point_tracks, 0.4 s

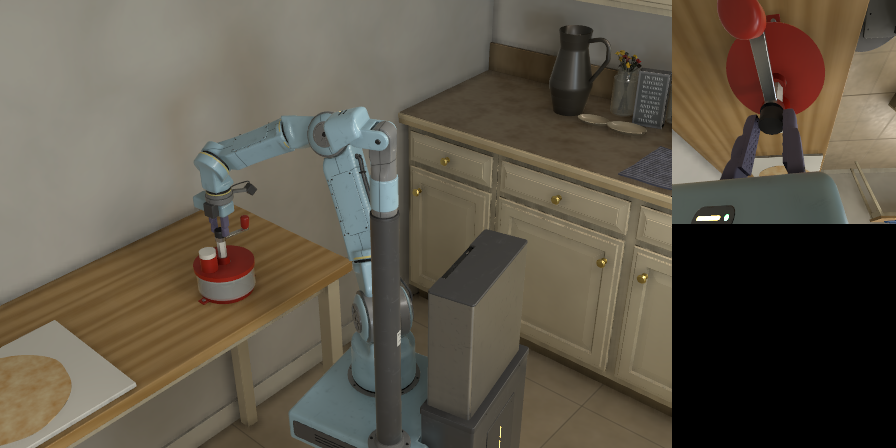R -282 17 2068, 4 86 51, 80 28 -53, 27. Base. Camera 1222, -5 -86 -50
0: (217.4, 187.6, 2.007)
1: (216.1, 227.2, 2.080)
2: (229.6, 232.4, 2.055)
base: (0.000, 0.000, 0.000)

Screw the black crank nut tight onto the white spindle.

0: (213.6, 189.0, 2.001)
1: (219.0, 229.2, 2.071)
2: (218.8, 233.3, 2.054)
